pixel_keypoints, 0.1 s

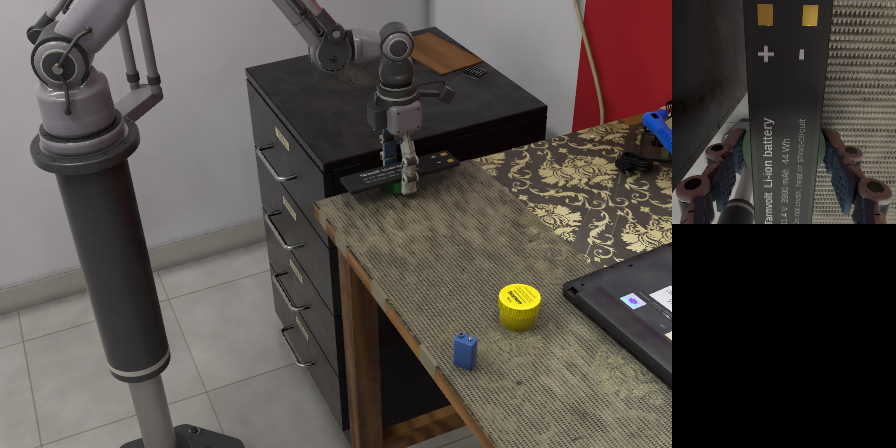R 106 -84 1475, 6 82 57, 38 51 -78, 61. Camera 796, -6 -82 -56

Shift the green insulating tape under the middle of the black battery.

R561333502554412501572443504
